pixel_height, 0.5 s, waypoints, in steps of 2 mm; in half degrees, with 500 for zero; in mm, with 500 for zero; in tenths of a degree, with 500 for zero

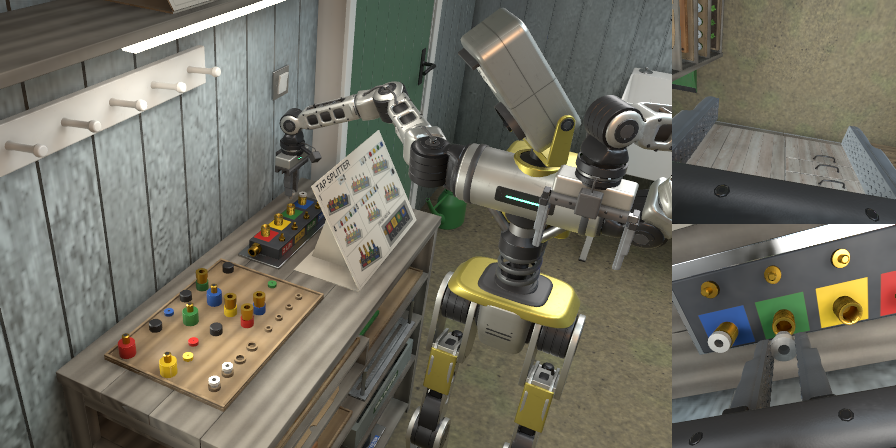R -75 916 1729, 0 100 1, -44 0 -90, 21. L 404 546 884, 0 100 0, 88 0 -47, 110. Base. Camera 1857, 3 51 86, 100 -6 0

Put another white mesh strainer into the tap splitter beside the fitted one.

R290196459499501500496 L576248656 B500500500
